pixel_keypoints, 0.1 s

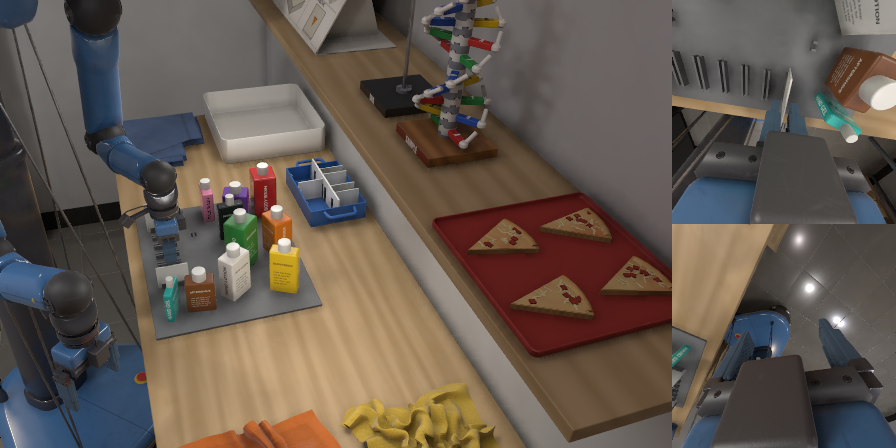R -450 294 1228, -4 80 59, -44 52 -73, 94. L -402 75 1608, -4 80 60, 33 57 -75, 14. Base. Camera 1133, 4 -80 -59

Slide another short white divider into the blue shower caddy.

R245666500 L328490502335556501333543501 B500500500
